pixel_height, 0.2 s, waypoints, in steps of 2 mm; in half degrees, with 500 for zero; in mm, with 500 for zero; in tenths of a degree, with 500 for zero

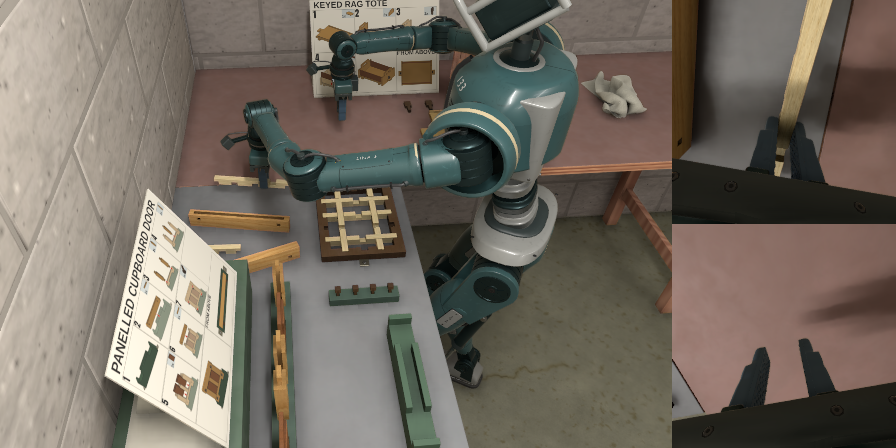R 21 931 1439, 0 100 0, -9 0 100, 32. L -183 968 1168, -2 100 1, 6 0 100, 14. Base. Camera 1871, 0 69 72, 100 -1 0

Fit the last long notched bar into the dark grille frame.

R340111470499500500500 L283182458500536502486 B500500500
